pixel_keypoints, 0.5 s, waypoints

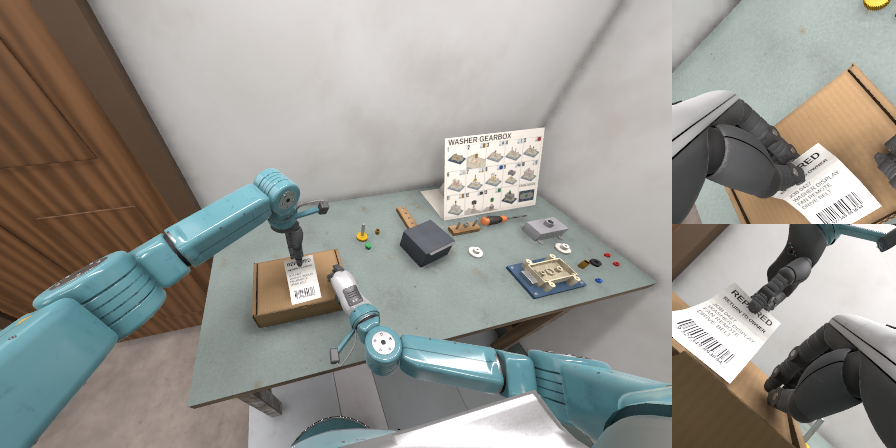R -7 149 613, -27 4 96, -27 -96 -4, 0, tips 13 42 123, 22 51 125, 4 52 125. L -97 93 600, 15 95 28, 26 24 -94, 0, tips 16 -39 125, 22 -49 125, 4 -51 125. Base. Head -12 45. Camera 628, 0 -70 -71

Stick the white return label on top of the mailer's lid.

R511599501t501502500i500498499m500500501 L453491563462555559461550558t504484494i497510496m500505497 B500500500 E499500
